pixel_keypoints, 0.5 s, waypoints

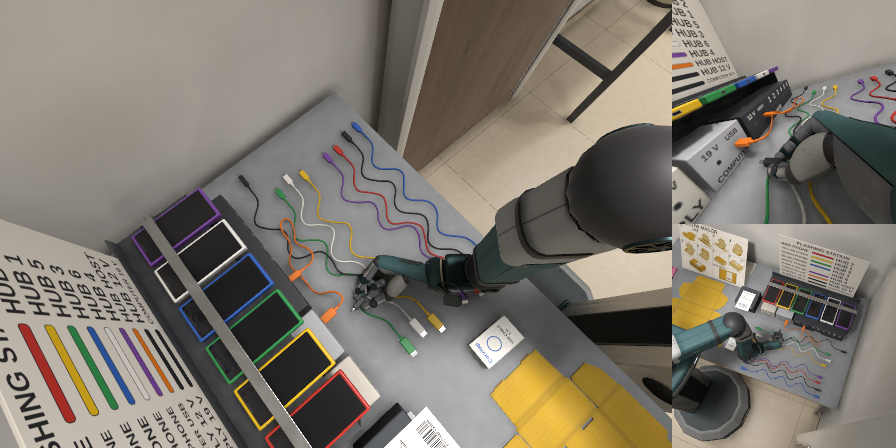R 52 147 696, -65 70 29, -65 -71 26, 1, tips 17 33 125, 16 56 126, 6 44 70. Base. Camera 719, -5 -31 -95

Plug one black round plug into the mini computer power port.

R568548503528613505523604502t500519494i503484494m500500497 B500500500
